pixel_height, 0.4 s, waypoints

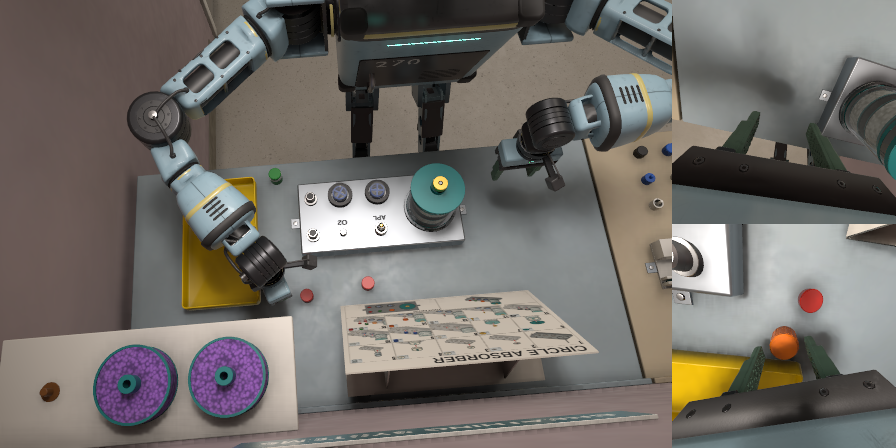R -156 1088 213, 0 100 0, 42 0 -91, 56. L 354 1002 435, 0 100 0, -99 0 -12, 65. Base. Camera 1133, -2 95 31, 100 2 0

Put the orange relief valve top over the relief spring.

R277284029500500500500 L512171131 B500500500
